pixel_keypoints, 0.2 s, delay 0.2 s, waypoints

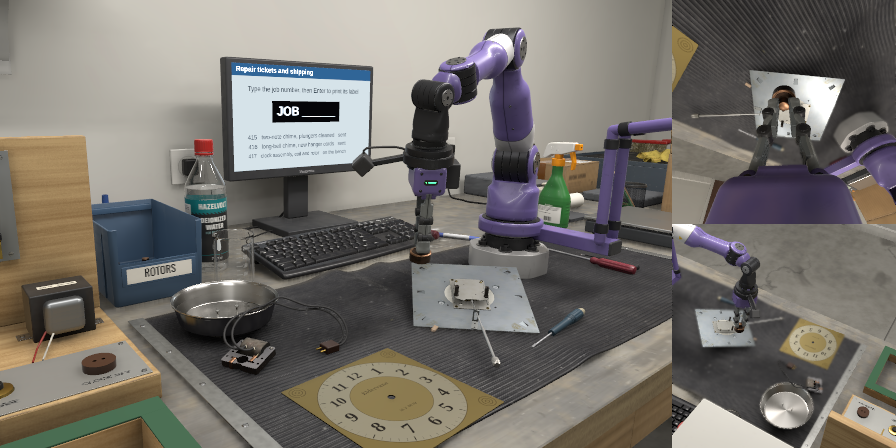R 126 23 796, -1 92 38, -2 -38 92, 11. Camera 315, 1 -98 -22

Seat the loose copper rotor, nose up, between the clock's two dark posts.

R643424490636544505635535492
